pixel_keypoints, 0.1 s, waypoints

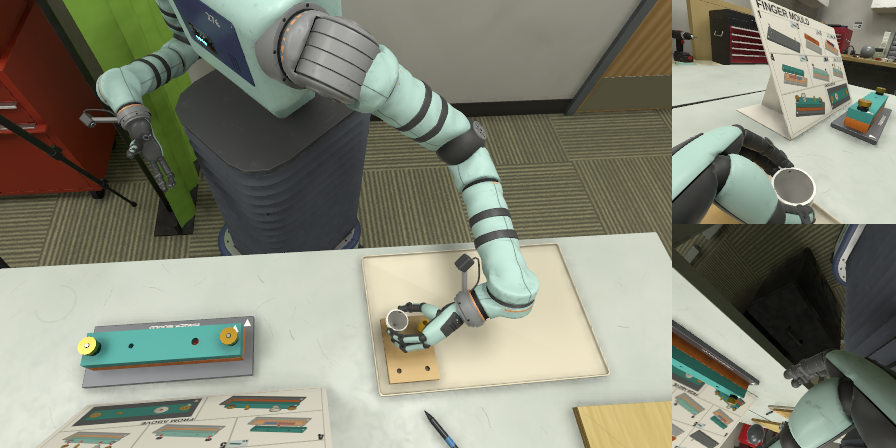R -372 -106 807, 33 68 -66, 37 55 75, 81, tips 13 -10 103, 18 89 104, 3 90 105. L 114 179 740, -73 1 69, 43 -78 46, 34, tips 13 -15 104, 18 -62 105, 3 -61 105. Base. Camera 792, 3 -50 -87

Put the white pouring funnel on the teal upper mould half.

R312373500294394500330443500 L626656474567625473558654481t501493499i500505499m500501499 B500500500
